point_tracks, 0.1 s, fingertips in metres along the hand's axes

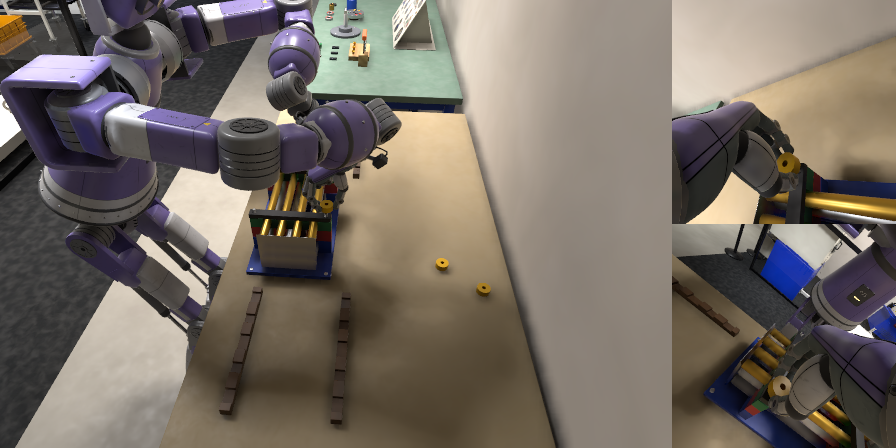R -21 -44 961, 0 73 68, -100 2 -2, 22, tips 16 27 124, 24 64 126, 7 65 125, -10 43 56. L -6 -166 1093, 0 73 68, -91 29 -31, 22, tips 15 -27 124, 24 -64 125, 6 -64 125, -10 -43 56. Base. Camera 784, 0 -73 -68
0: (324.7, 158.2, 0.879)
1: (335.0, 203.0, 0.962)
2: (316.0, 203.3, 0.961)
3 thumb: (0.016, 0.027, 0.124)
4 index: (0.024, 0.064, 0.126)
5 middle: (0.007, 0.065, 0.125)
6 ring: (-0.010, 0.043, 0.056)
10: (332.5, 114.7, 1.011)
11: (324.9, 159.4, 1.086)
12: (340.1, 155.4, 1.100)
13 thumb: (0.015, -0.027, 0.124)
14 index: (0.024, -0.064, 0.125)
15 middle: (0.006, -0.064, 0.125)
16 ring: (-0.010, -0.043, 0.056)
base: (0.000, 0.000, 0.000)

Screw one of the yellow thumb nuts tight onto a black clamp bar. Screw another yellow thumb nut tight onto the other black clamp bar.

0: (324.4, 158.5, 0.879)
1: (331.5, 203.2, 0.961)
2: (319.1, 203.5, 0.961)
3 thumb: (0.018, 0.042, 0.120)
4 index: (0.023, 0.056, 0.123)
5 middle: (0.006, 0.058, 0.123)
10: (332.6, 114.7, 1.011)
11: (327.5, 158.8, 1.088)
12: (337.4, 156.2, 1.097)
13 thumb: (0.015, -0.040, 0.121)
14 index: (0.023, -0.059, 0.124)
15 middle: (0.006, -0.056, 0.122)
